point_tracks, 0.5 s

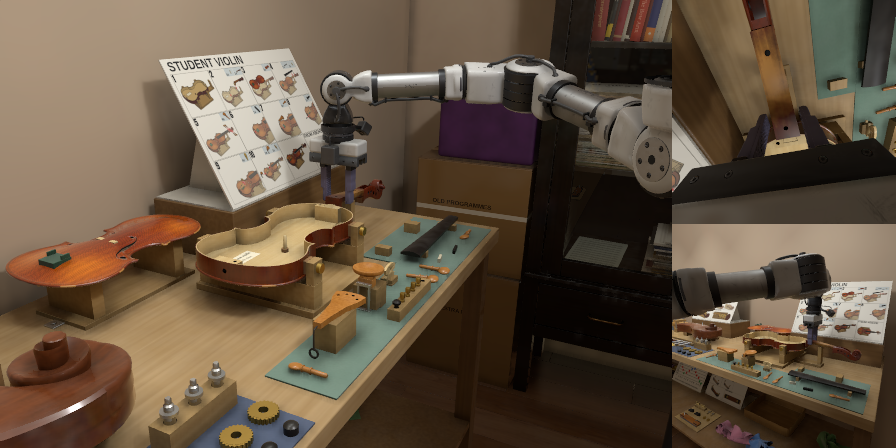R 4 -59 1285, 0 94 33, 88 15 -45, 42. Base. Camera 464, 0 -95 -33
0: (337.0, 138.7, 1.245)
1: (324.1, 193.2, 1.299)
2: (350.4, 197.2, 1.271)
base: (0.000, 0.000, 0.000)

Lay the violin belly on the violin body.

0: (310.7, 126.8, 1.178)
1: (295.8, 184.4, 1.234)
2: (327.9, 189.2, 1.201)
